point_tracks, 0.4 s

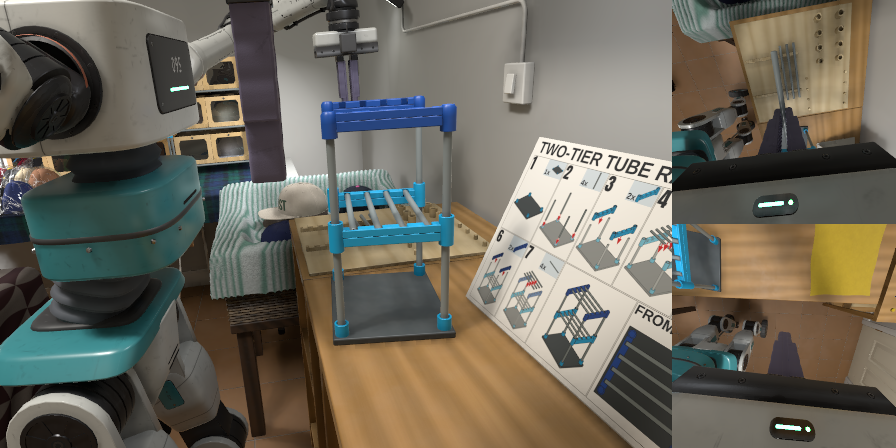R -50 -44 342, 6 95 31, 6 31 -95, 0. L 32 -242 1010, 9 94 32, 98 -13 11, 8. Base. Camera 406, -6 -95 -32
0: (247.5, -17.2, 0.304)
1: (268.1, 161.0, 0.351)
2: (266.0, 166.1, 0.332)
10: (345.0, 53.3, 0.972)
11: (356.2, 111.0, 1.011)
12: (343.4, 112.4, 1.008)
base: (0.000, 0.000, 0.000)

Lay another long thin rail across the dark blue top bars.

0: (247.5, -16.7, 0.304)
1: (268.0, 161.4, 0.351)
2: (265.9, 166.6, 0.332)
10: (352.6, 17.6, 0.882)
11: (365.4, 82.0, 0.920)
12: (355.5, 83.6, 0.919)
